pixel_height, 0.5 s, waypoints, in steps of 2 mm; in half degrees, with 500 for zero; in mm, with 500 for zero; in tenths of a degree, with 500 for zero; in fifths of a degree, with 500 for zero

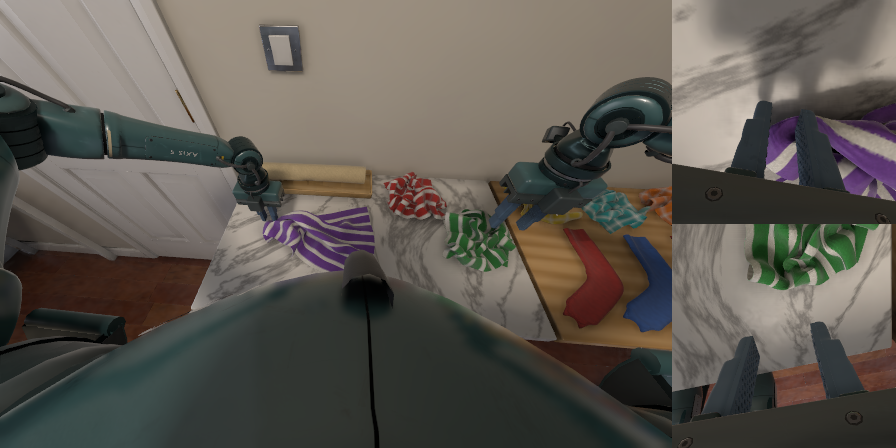R 331 344 251, -1 100 -1, 100 1 -10, 41. L -189 506 387, 1 100 0, 100 -1 -9, 20. Base. Head 6 54. Camera 1376, 0 81 58, 100 0 0

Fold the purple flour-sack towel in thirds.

R509221516500500500500 L268216436500500500510 B500500500 E500500
